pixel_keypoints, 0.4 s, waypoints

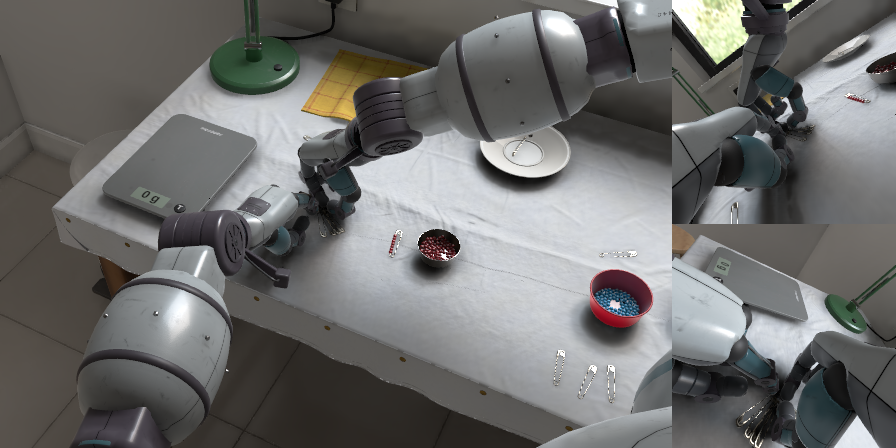R -9 -27 1227, 5 73 68, -60 -52 61, 0, tips 25 44 133, 28 67 135, 9 55 84. L -81 37 1180, 10 47 88, -34 85 -42, 0, tips 44 -95 117, 40 -136 149, 8 -50 80. Camera 877, 1 -68 -73

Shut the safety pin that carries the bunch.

R483377509497477501490469502t499502499i500497499m500500500 L433480509443550506447533506t500500500i499510504m500500500
